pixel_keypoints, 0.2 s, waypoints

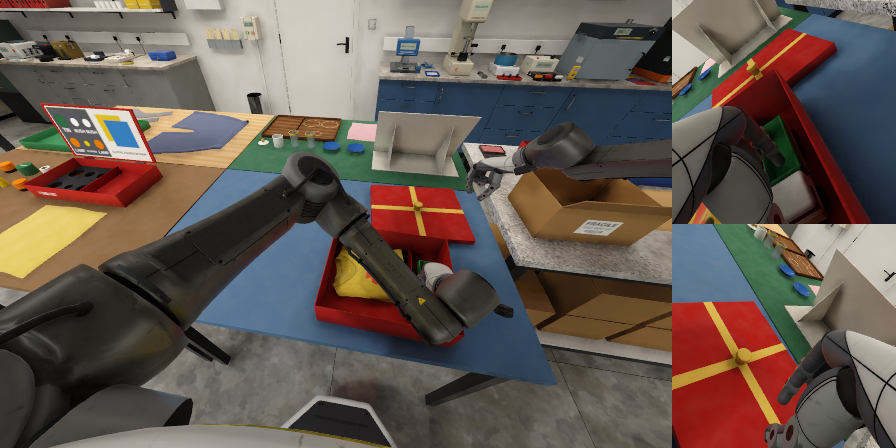R 443 -97 709, 1 70 71, -43 -64 64, 11, tips 15 31 134, 17 71 135, 7 47 81, -11 44 71. L 259 191 609, 1 69 72, -14 72 -68, 44, tips 12 -9 134, 16 -92 136, 7 -47 80, -11 -44 71. Base. Head 9 46. Camera 626, 0 -69 -72

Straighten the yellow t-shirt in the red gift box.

R656402499643458496633448504t500500500i500500500m500500500r500500500 L614556459599614457595577470t500500500i500501500m500500499r500500499 B500500500 E495500
